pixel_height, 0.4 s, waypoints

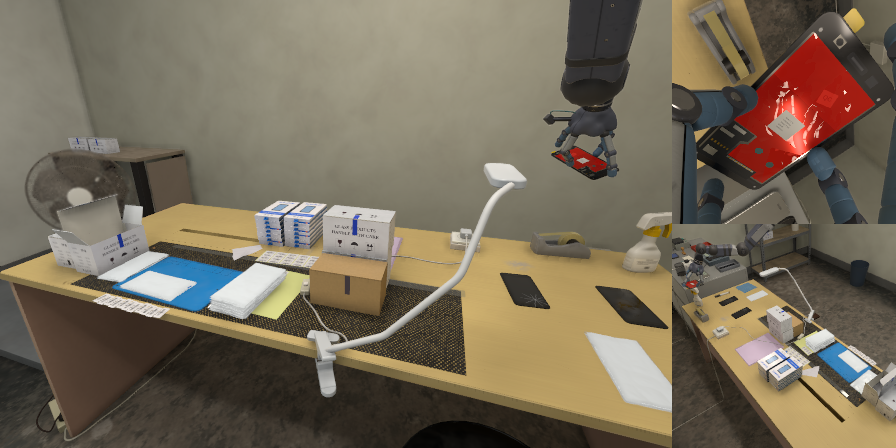R 689 142 893, 29 89 35, 93 -34 11, 59, tips 0 -36 146, 91 0 145, 0 39 147, -90 0 145. Base. Camera 445, 0 36 93, 100 0 0

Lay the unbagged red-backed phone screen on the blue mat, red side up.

R582156302500499500485t500514495i500500500m500479493r500500500 B490541500
